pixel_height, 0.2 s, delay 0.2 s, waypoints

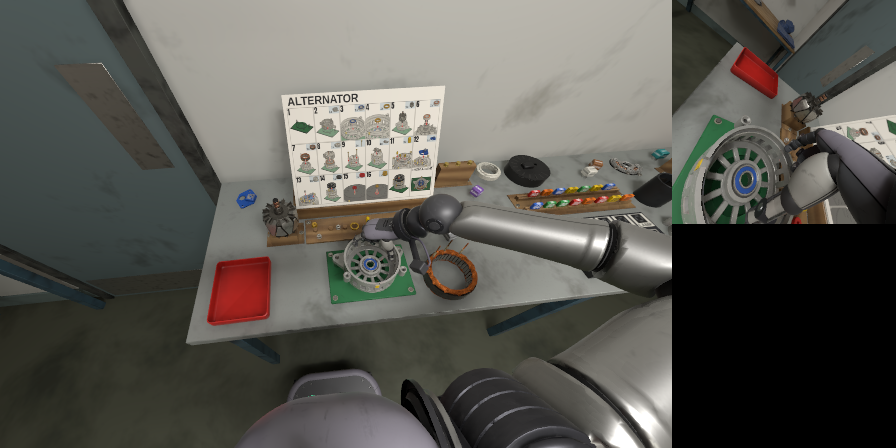R 85 505 286, 0 100 0, -91 0 41, 54, tips 13 -7 104, 12 83 104, 5 37 63, -8 34 55. Base. Head -6 54. Camera 617, 0 81 58, 100 0 0

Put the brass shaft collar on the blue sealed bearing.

R360220101500518500473t501519486i501483487m500500500r500500501 B500501500 E505497
